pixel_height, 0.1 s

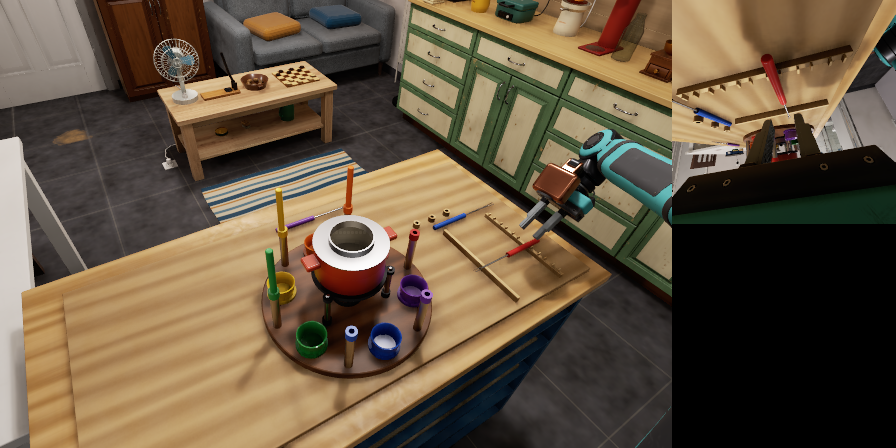R 471 634 680, -61 71 -35, 50 0 -87, 29. Camera 726, 2 68 73, 100 -3 0

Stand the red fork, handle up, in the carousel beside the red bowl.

R527235070
